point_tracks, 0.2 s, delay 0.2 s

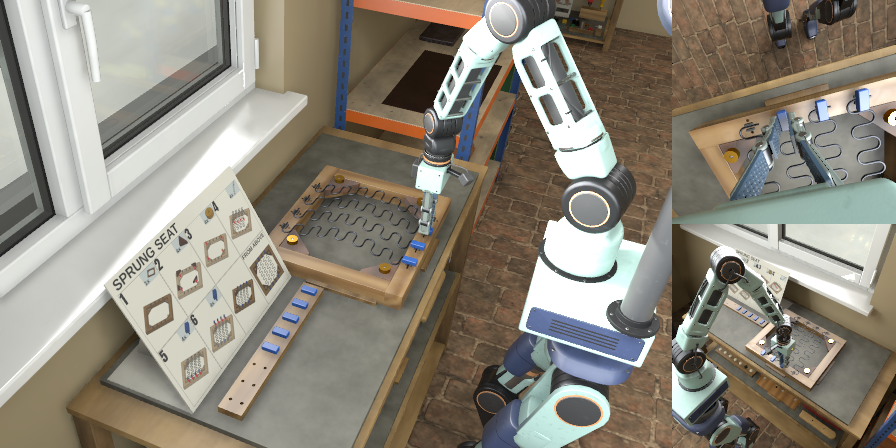R 219 -1 1652, -5 79 61, -39 54 -74, 15. Base. Camera 1070, 5 -80 -60
0: (431.9, 181.5, 1.579)
1: (427.4, 218.7, 1.665)
2: (423.2, 226.5, 1.639)
base: (0.000, 0.000, 0.000)

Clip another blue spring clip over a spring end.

0: (431.3, 185.4, 1.586)
1: (426.4, 223.0, 1.669)
2: (423.0, 229.3, 1.648)
